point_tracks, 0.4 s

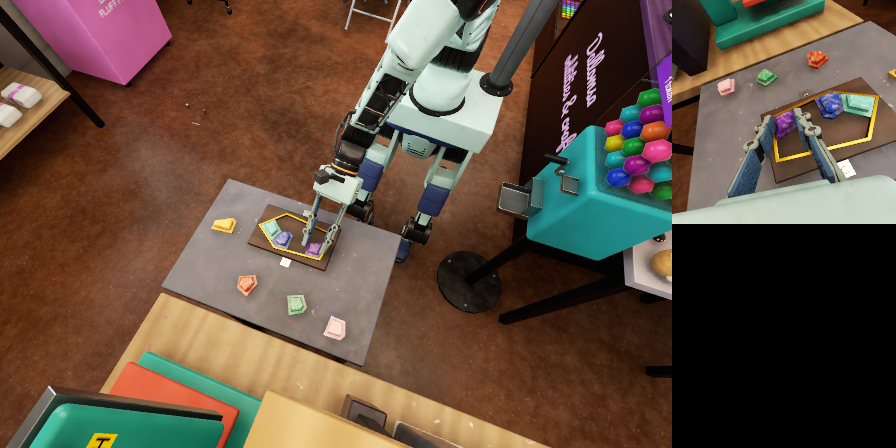R -49 43 758, -36 89 29, -89 -42 18, 35. Base. Camera 745, 2 -44 -90
0: (332.6, 195.8, 0.724)
1: (325.2, 245.0, 0.753)
2: (305.7, 235.5, 0.763)
base: (0.000, 0.000, 0.000)

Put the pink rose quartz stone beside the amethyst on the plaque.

0: (333.3, 197.4, 0.689)
1: (330.5, 250.6, 0.717)
2: (303.7, 239.1, 0.729)
